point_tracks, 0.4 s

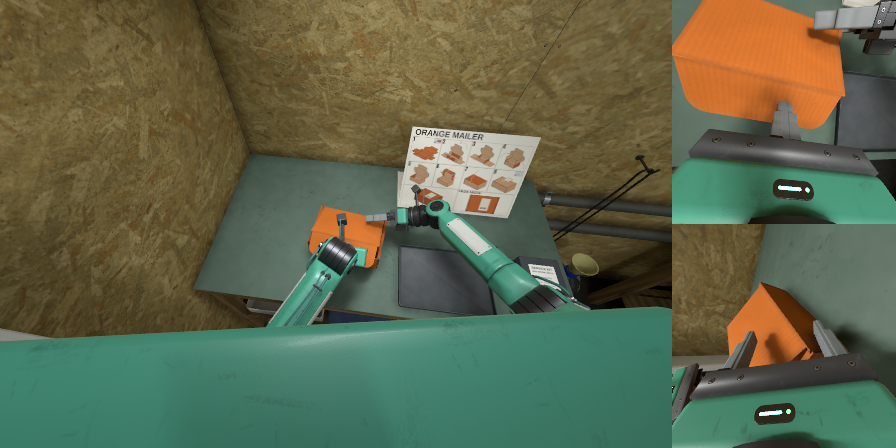R 132 -17 908, -88 6 47, 47 3 88, 84. L 44 87 800, 19 6 98, 97 15 -20, 0. Base. Head -3 58. Camera 851, 0 -53 -85
0: (408.6, 215.7, 0.852)
1: (367.8, 217.4, 0.862)
2: (378.3, 218.8, 0.954)
10: (343.1, 253.6, 0.682)
11: (352.7, 252.1, 0.798)
12: (346.3, 251.0, 0.802)
base: (0.000, 0.000, 0.000)
head: (-0.051, 1.005)

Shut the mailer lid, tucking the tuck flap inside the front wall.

0: (410.4, 216.9, 0.851)
1: (369.6, 217.6, 0.863)
2: (380.3, 219.3, 0.954)
10: (344.3, 249.8, 0.698)
11: (354.0, 249.8, 0.813)
12: (347.7, 248.6, 0.817)
head: (-0.049, 1.005)
